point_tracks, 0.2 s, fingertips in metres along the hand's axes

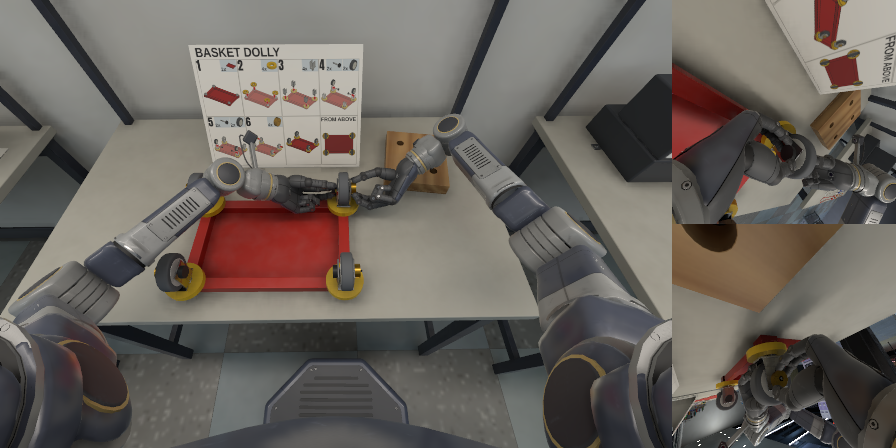R 50 -85 665, -100 4 -1, 3 93 35, 19, tips 13 28 124, 24 62 125, 6 61 125, -10 43 56, -22 42 51. L -13 -84 663, 100 -1 1, 0 -21 -98, 19, tips 16 -30 124, 24 -64 125, 6 -63 125, -10 -43 56, -22 -42 51. Base. Head 0 57. Camera 599, 0 -54 -84
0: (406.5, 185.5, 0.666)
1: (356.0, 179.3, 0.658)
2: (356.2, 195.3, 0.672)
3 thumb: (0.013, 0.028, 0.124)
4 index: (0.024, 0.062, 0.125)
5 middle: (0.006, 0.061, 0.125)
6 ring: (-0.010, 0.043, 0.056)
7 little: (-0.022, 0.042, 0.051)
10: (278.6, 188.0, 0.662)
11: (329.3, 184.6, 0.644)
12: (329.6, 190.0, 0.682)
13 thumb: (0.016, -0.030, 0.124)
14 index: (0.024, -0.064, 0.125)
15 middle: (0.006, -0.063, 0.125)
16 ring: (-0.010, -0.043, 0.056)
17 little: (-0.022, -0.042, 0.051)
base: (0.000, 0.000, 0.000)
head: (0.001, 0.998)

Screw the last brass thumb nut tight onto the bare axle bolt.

0: (406.2, 185.1, 0.665)
1: (355.7, 181.9, 0.661)
2: (355.8, 191.9, 0.669)
3 thumb: (0.018, 0.046, 0.119)
4 index: (0.022, 0.051, 0.121)
5 middle: (0.006, 0.052, 0.121)
7 little: (-0.021, 0.041, 0.052)
10: (279.0, 187.7, 0.662)
11: (329.7, 182.7, 0.644)
12: (330.0, 191.5, 0.681)
13 thumb: (0.015, -0.029, 0.124)
14 index: (0.024, -0.066, 0.125)
15 middle: (0.006, -0.065, 0.125)
17 little: (-0.021, -0.042, 0.051)
